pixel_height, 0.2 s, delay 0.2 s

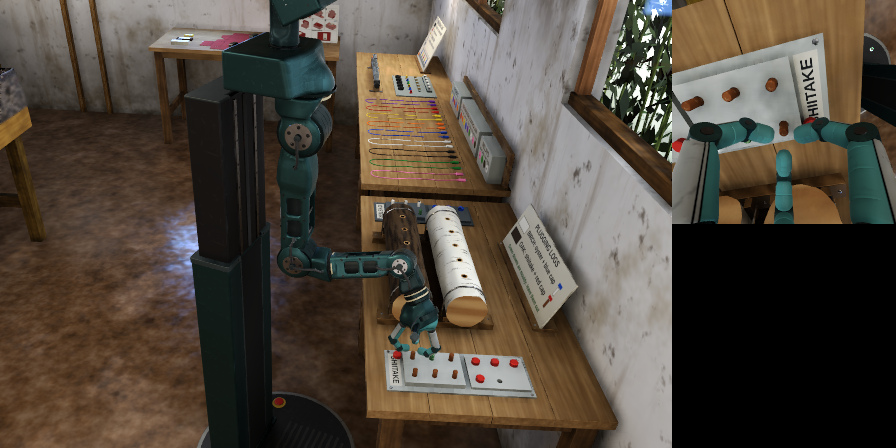R 247 1011 1075, 0 100 0, -71 0 70, 25, tips 0 -21 137, 18 10 136, -18 11 136. Base. Camera 1063, 2 51 86, 100 -5 0

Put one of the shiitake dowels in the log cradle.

R412355028t500500500i501500500m499500500 B500500500
